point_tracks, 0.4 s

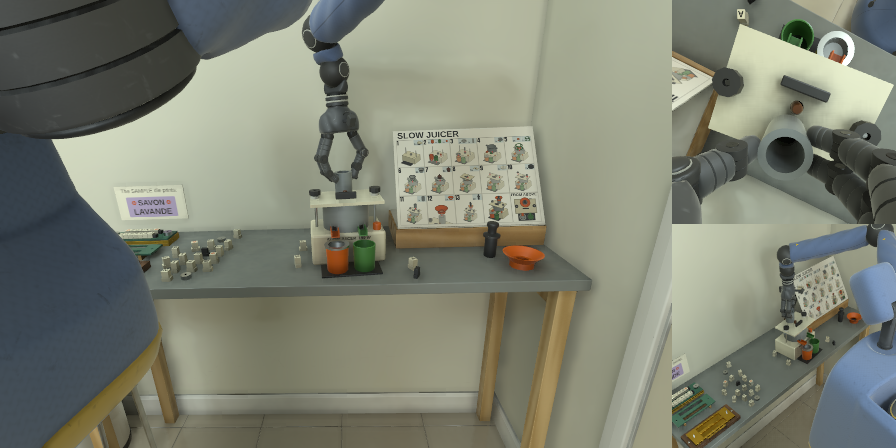R 20 -141 994, 9 95 30, -93 19 -32, 40, tips 0 -32 177, 15 30 177, -15 30 178. Base. Camera 426, -4 -94 -33
0: (338.4, 128.1, 0.958)
1: (352.1, 170.8, 1.004)
2: (332.2, 174.0, 0.985)
3: (0.000, -0.032, 0.177)
4: (0.015, 0.030, 0.177)
5: (-0.015, 0.030, 0.178)
base: (0.000, 0.000, 0.000)

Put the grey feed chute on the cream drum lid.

0: (338.3, 128.7, 0.958)
1: (353.8, 171.1, 1.006)
2: (330.4, 174.9, 0.983)
3: (0.000, -0.038, 0.177)
4: (0.015, 0.036, 0.177)
5: (-0.015, 0.036, 0.178)
